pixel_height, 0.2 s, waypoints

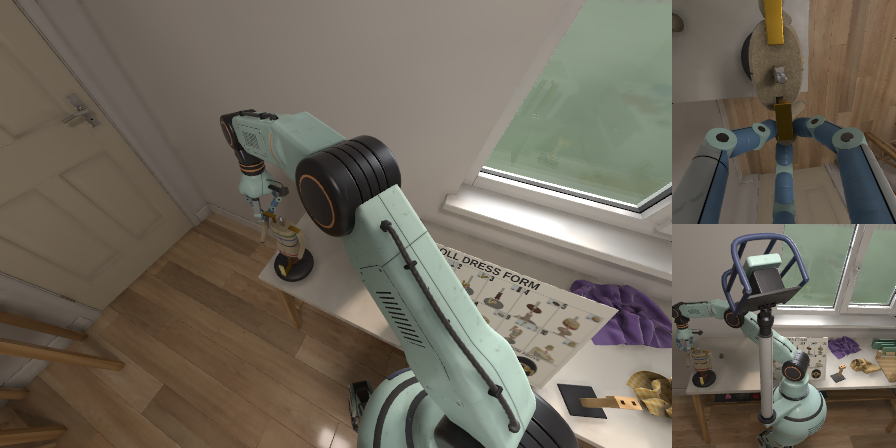R -213 521 446, -3 99 -12, -85 -9 -51, 14, tips 0 -14 147, 15 9 147, -12 7 146. Base. Camera 790, 0 79 61, 100 0 0

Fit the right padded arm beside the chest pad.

R264212269500500500486t501515492i481486488m517491489 B499500500
